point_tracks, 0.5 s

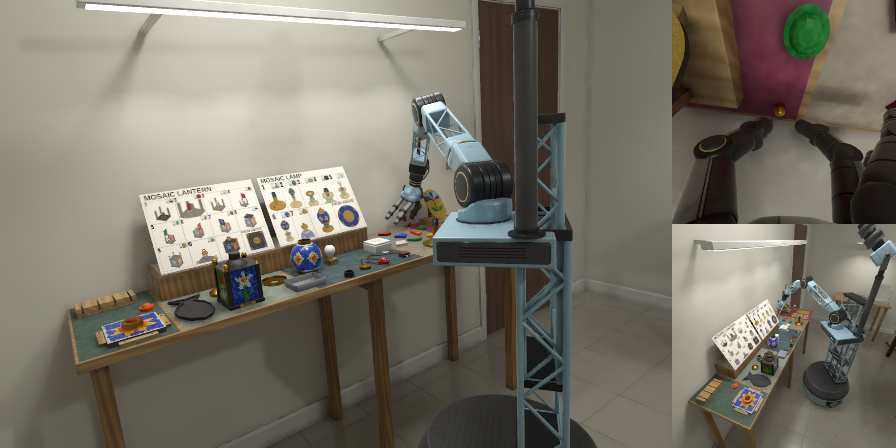R 371 -38 2276, -10 88 47, -78 22 -59, 28, tips 0 -27 175, 30 125 157, 0 25 178, -30 125 157. Base. Camera 502, -9 -98 -20
0: (411.7, 194.3, 2.220)
1: (410.7, 214.6, 2.290)
2: (404.2, 216.6, 2.262)
3: (0.000, -0.027, 0.175)
4: (0.030, 0.125, 0.157)
5: (0.000, 0.025, 0.178)
6: (-0.030, 0.125, 0.157)
base: (0.000, 0.000, 0.000)

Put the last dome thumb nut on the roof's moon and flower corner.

0: (412.9, 199.3, 2.231)
1: (411.6, 219.3, 2.302)
2: (405.2, 221.4, 2.274)
4: (0.030, 0.124, 0.157)
